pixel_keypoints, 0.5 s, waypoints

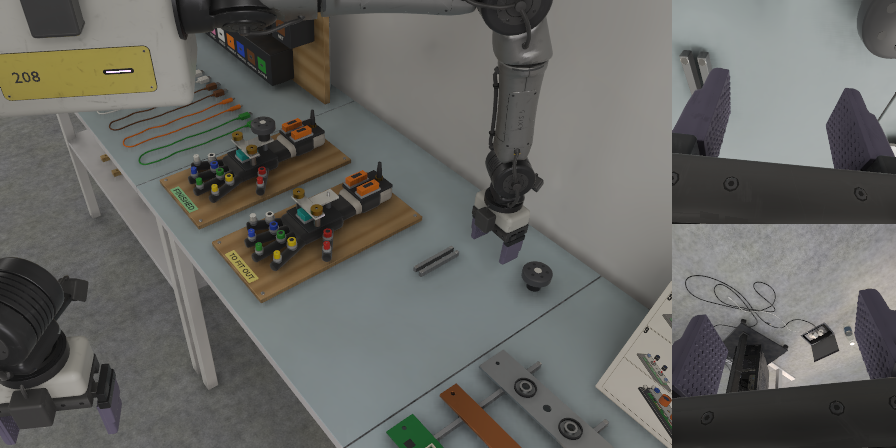R -292 207 704, 1 75 67, 99 -8 8, 94. L 304 36 1263, 1 75 67, 51 57 -64, 71. Base. Camera 958, -1 -74 -67

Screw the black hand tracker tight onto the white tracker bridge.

R192683500 L703472489714556500667533479 B500500500
